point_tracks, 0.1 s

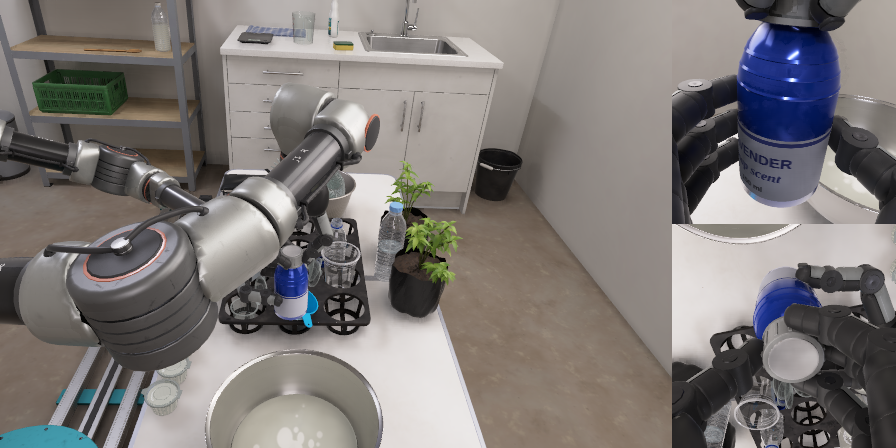R -66 48 770, -10 84 54, -99 -12 2, 29, tips 0 -19 144, 23 9 143, 0 28 146, -23 9 145. L -82 111 815, 80 36 -49, -60 39 -70, 48, tips 0 33 144, 23 -32 147, 0 -32 147, -23 -33 147. Base. Camera 741, 6 -85 -53
0: (298.0, 187.3, 0.705)
1: (309.1, 254.5, 0.769)
2: (279.0, 250.7, 0.770)
3: (0.000, -0.019, 0.144)
4: (0.023, 0.009, 0.143)
5: (0.000, 0.028, 0.146)
6: (-0.023, 0.009, 0.145)
10: (238.1, 260.0, 0.873)
11: (273.3, 297.8, 0.791)
12: (299.9, 278.6, 0.838)
13: (0.000, 0.033, 0.144)
14: (0.023, -0.032, 0.147)
15: (0.000, -0.032, 0.147)
16: (-0.023, -0.033, 0.147)
base: (0.000, 0.000, 0.000)

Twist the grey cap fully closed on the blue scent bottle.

0: (297.3, 189.0, 0.703)
1: (303.1, 257.5, 0.763)
2: (284.7, 250.3, 0.774)
3: (0.000, 0.009, 0.129)
4: (0.023, 0.001, 0.140)
5: (0.000, -0.008, 0.130)
6: (-0.023, 0.012, 0.145)
10: (238.0, 259.8, 0.872)
11: (276.4, 295.3, 0.795)
12: (297.2, 280.3, 0.832)
13: (0.000, -0.003, 0.130)
14: (0.023, -0.010, 0.141)
15: (0.000, -0.011, 0.141)
16: (-0.023, -0.011, 0.141)
